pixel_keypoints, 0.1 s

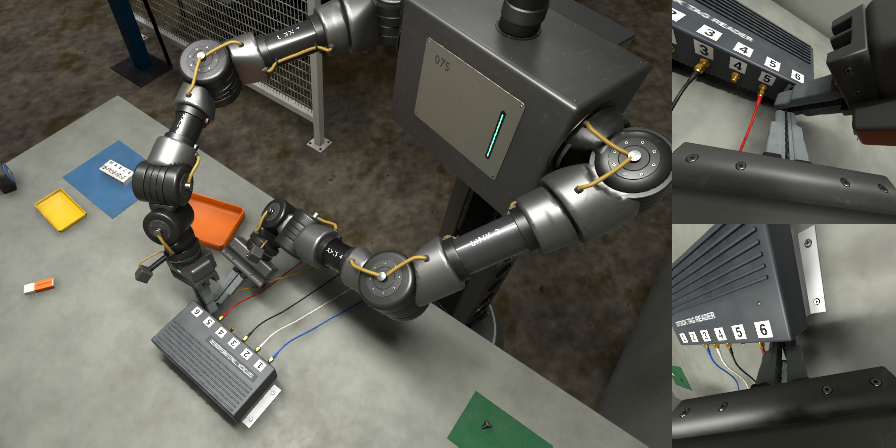R -264 171 973, 23 85 47, -70 -19 69, 8. L -241 152 985, -64 77 4, -76 -64 14, 1. Base. Camera 1786, 0 -59 -81

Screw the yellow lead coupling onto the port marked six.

R348547518375622503371619500 L421541500383603499388610500 B500500500
